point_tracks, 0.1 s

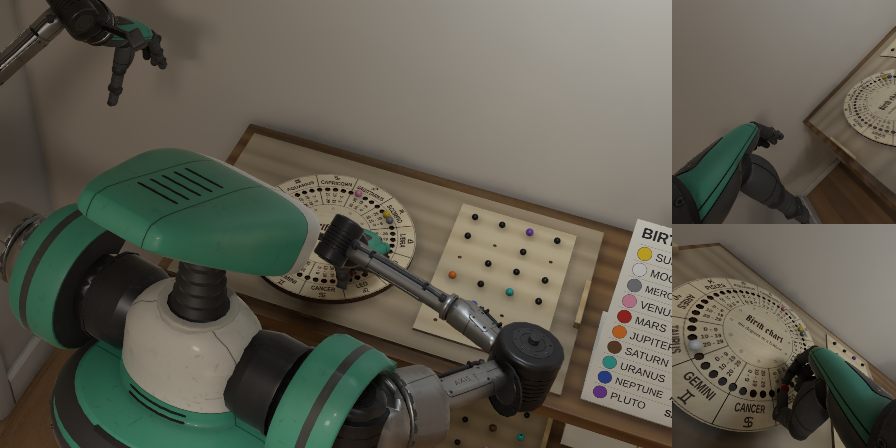R 24 89 1846, -6 69 72, 42 -63 65, 3, tips 17 33 106, 18 58 108, 7 44 66, -10 41 60, -22 40 54. L -320 -232 1769, -6 69 72, -53 59 -61, 96, tips 15 12 123, 21 -106 124, 4 -106 125, -13 -107 122, -28 -104 102. Base. Camera 1414, 5 -69 -72
0: (354.5, 226.6, 1.760)
1: (346.8, 280.7, 1.838)
2: (352.4, 271.7, 1.853)
3: (0.017, 0.033, 0.106)
4: (0.018, 0.058, 0.108)
5: (0.007, 0.044, 0.066)
6: (-0.010, 0.041, 0.060)
7: (-0.022, 0.040, 0.054)
10: (129.9, 17.0, 1.682)
11: (112.1, 97.6, 1.733)
12: (158.3, 60.5, 1.804)
13: (0.015, 0.012, 0.123)
14: (0.021, -0.106, 0.124)
15: (0.004, -0.106, 0.125)
16: (-0.013, -0.107, 0.122)
17: (-0.028, -0.104, 0.102)
base: (0.000, 0.000, 0.000)

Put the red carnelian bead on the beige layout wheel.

0: (354.2, 229.4, 1.764)
1: (346.7, 283.0, 1.844)
2: (352.0, 274.5, 1.857)
6: (-0.010, 0.041, 0.059)
7: (-0.021, 0.040, 0.055)
10: (129.9, 17.0, 1.682)
11: (112.2, 97.5, 1.733)
12: (158.3, 60.5, 1.804)
